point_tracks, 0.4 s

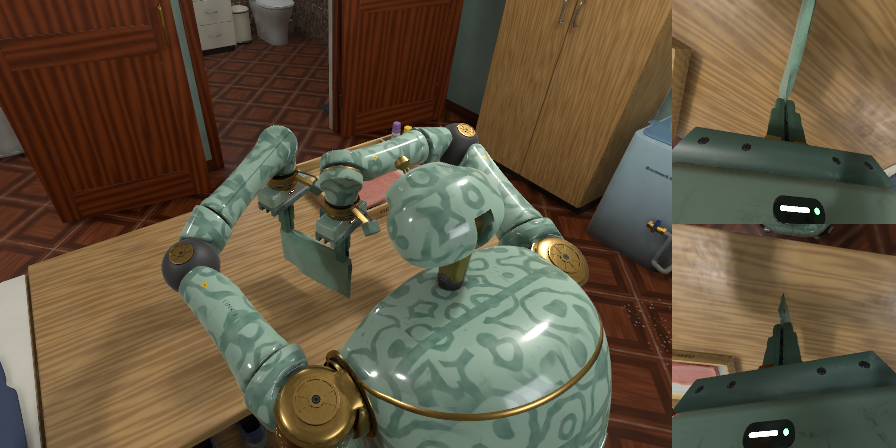R 13 66 901, 2 75 66, -61 53 -59, 2. L -111 3 973, 2 76 65, -61 53 -59, 2. Base. Camera 795, 0 -77 -64
0: (340.8, 210.1, 0.823)
1: (344.3, 251.0, 0.908)
2: (338.1, 256.8, 0.895)
10: (281.4, 181.7, 0.895)
11: (283.4, 227.1, 0.967)
12: (289.9, 222.0, 0.980)
base: (0.000, 0.000, 0.000)

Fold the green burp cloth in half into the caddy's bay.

0: (344.8, 199.9, 0.837)
1: (347.3, 240.1, 0.924)
2: (343.3, 246.0, 0.911)
10: (276.8, 179.7, 0.888)
11: (280.6, 224.6, 0.963)
12: (285.2, 219.2, 0.976)
